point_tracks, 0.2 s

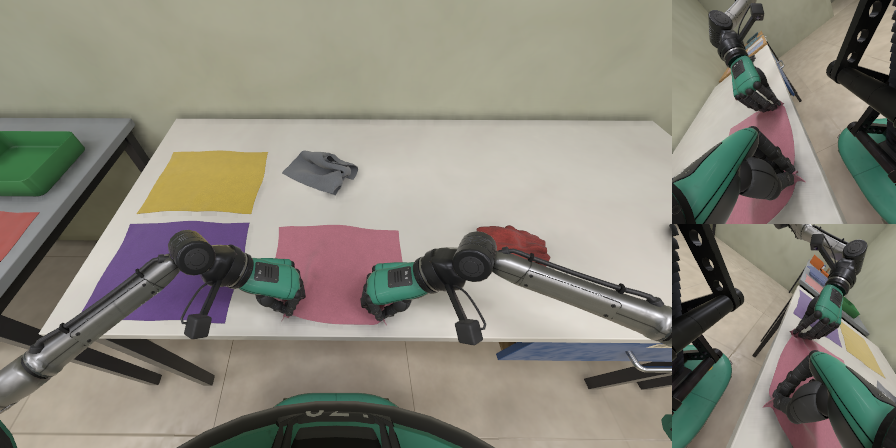R 85 172 537, -3 65 76, -99 -10 4, 0, tips 15 39 125, 21 47 124, 8 50 126, -12 47 121, -27 49 110. L -95 164 542, 3 64 77, -99 11 -5, 0, tips 14 -39 125, 22 -49 125, 3 -48 125, -12 -47 121, -28 -49 110. Base. Head 0 49. Camera 1358, 0 -61 -79
0: (390.5, 281.9, 0.445)
1: (384.3, 312.7, 0.536)
2: (373.9, 311.6, 0.537)
3: (0.015, 0.039, 0.125)
4: (0.021, 0.047, 0.124)
5: (0.008, 0.050, 0.126)
6: (-0.012, 0.047, 0.121)
7: (-0.027, 0.049, 0.110)
10: (273.9, 277.0, 0.450)
11: (281.3, 308.0, 0.542)
12: (291.6, 306.8, 0.543)
13: (0.014, -0.039, 0.125)
14: (0.022, -0.049, 0.125)
15: (0.003, -0.048, 0.125)
16: (-0.012, -0.047, 0.121)
17: (-0.028, -0.049, 0.110)
base: (0.000, 0.000, 0.000)
head: (0.001, 0.850)

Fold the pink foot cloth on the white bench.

0: (391.1, 267.7, 0.446)
1: (385.3, 304.9, 0.531)
2: (374.8, 303.8, 0.532)
3: (0.020, 0.079, 0.102)
4: (0.018, 0.026, 0.114)
5: (0.005, 0.038, 0.119)
10: (274.5, 264.0, 0.450)
11: (281.2, 300.7, 0.536)
12: (291.6, 299.5, 0.537)
13: (0.021, -0.079, 0.102)
14: (0.018, -0.026, 0.113)
15: (0.005, -0.038, 0.120)
